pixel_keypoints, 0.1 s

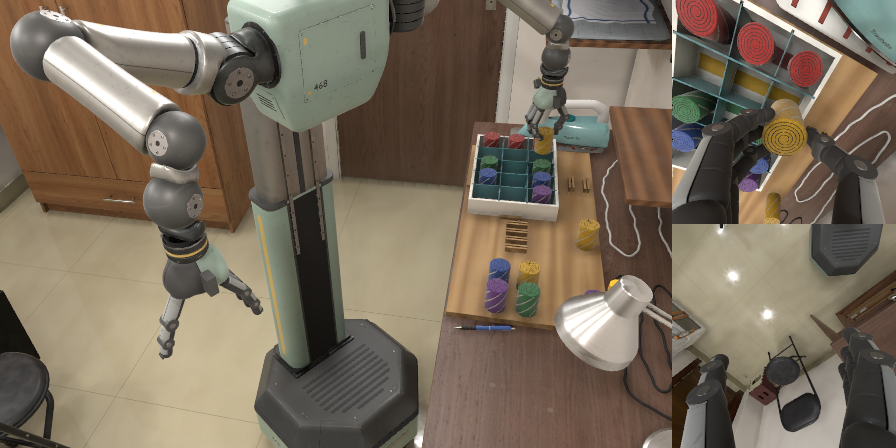R -196 152 954, 7 78 62, 76 -44 47, 126, tips 0 -75 145, 23 74 147, 0 74 147, -23 74 147. L 621 -276 1838, 8 79 61, 99 -12 4, 44, tips 0 32 145, 23 -19 146, 0 -30 146, -23 -20 147. Base. Camera 1880, -7 -79 -61

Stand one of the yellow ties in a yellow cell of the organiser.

R356560500 L711310506714363505698366506t500484496i500510497m500507498r500510497 B500500500
